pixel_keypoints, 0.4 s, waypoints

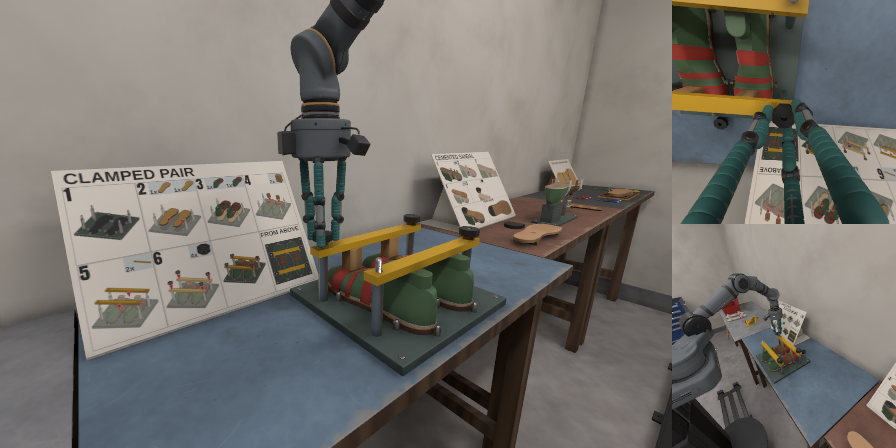R -24 19 568, 1 97 26, -8 26 -96, 35. Base. Camera 311, 0 -97 -26

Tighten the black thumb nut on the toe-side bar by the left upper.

R485415498496511474474517525 B500501500
